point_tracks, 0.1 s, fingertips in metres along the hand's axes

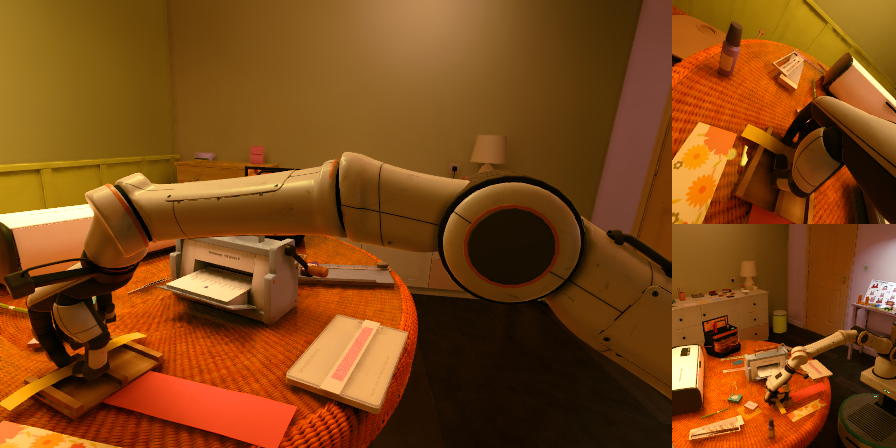R -395 222 511, -5 97 24, -91 -15 40, 10, tips 25 43 155, 25 87 157, 9 62 105, -14 57 94, -30 56 84. Base. Camera 363, 5 -97 -24
0: (63.3, 296.6, 0.482)
1: (80.2, 372.6, 0.505)
2: (68.3, 366.3, 0.517)
3 thumb: (0.025, 0.043, 0.155)
4 index: (0.025, 0.087, 0.157)
5 middle: (0.009, 0.062, 0.105)
6 ring: (-0.014, 0.057, 0.094)
7 little: (-0.030, 0.056, 0.084)
base: (0.000, 0.000, 0.000)

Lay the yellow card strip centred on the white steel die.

0: (63.3, 296.6, 0.482)
1: (79.4, 372.2, 0.506)
2: (69.0, 366.7, 0.516)
3 thumb: (0.025, 0.046, 0.155)
4 index: (0.025, 0.086, 0.157)
6 ring: (-0.014, 0.057, 0.093)
